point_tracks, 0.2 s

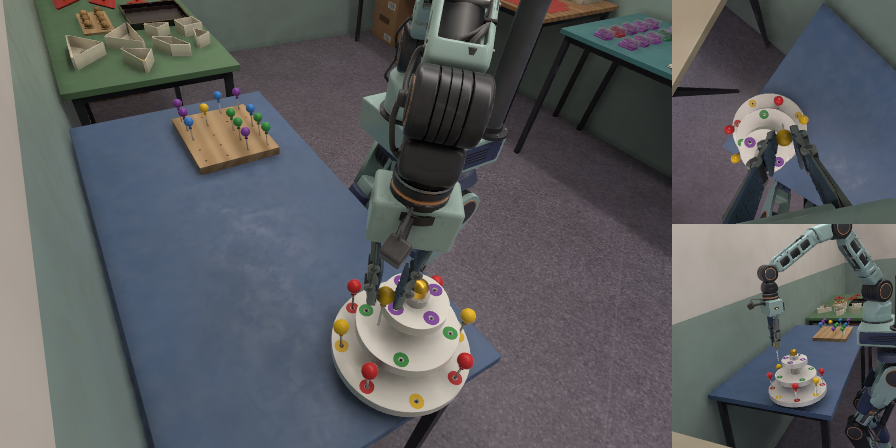R 70 93 562, -10 71 70, -99 -16 2, 24. Base. Camera 701, 7 -71 -70
0: (405.4, 230.1, 0.478)
1: (402.0, 293.3, 0.562)
2: (370.0, 288.1, 0.562)
base: (0.000, 0.000, 0.000)

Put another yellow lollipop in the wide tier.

0: (442.7, 256.7, 0.459)
1: (432.1, 318.1, 0.543)
2: (401.3, 313.5, 0.543)
